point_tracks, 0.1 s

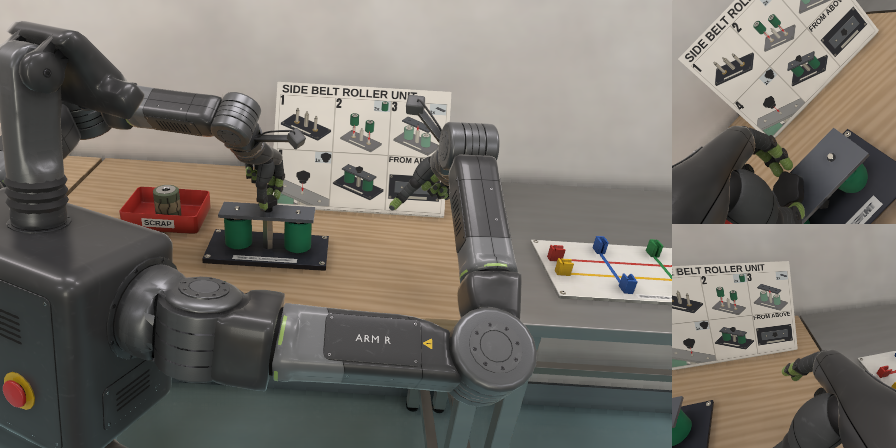R 133 -56 1006, -52 54 66, 54 -39 74, 96, tips 15 -10 124, 23 102 126, 7 104 125, -10 41 66, -21 39 60. L -135 -52 1126, -4 87 49, -25 47 -85, 37, tips 16 -21 124, 23 -72 125, 7 -73 125, -10 -41 65, -22 -39 59. Base. Camera 643, 5 -87 -49
0: (453.8, 149.6, 0.927)
1: (394.4, 203.2, 0.963)
2: (423.4, 180.7, 1.050)
3: (0.015, -0.010, 0.124)
4: (0.023, 0.102, 0.126)
5: (0.007, 0.104, 0.125)
6: (-0.010, 0.041, 0.066)
7: (-0.021, 0.039, 0.060)
10: (266.5, 140.7, 1.067)
11: (262.4, 203.3, 1.102)
12: (272.5, 191.1, 1.150)
13: (0.016, -0.021, 0.124)
14: (0.023, -0.072, 0.125)
15: (0.007, -0.073, 0.125)
16: (-0.010, -0.041, 0.065)
17: (-0.022, -0.039, 0.059)
base: (0.000, 0.000, 0.000)

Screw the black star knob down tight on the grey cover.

0: (453.8, 149.9, 0.927)
1: (394.3, 203.5, 0.964)
2: (423.3, 180.9, 1.050)
4: (0.024, 0.104, 0.125)
5: (0.007, 0.105, 0.126)
6: (-0.010, 0.041, 0.065)
10: (267.0, 141.3, 1.068)
11: (269.9, 203.5, 1.105)
12: (264.8, 192.2, 1.147)
13: (0.015, -0.026, 0.124)
14: (0.023, -0.069, 0.125)
15: (0.007, -0.069, 0.125)
17: (-0.022, -0.039, 0.060)
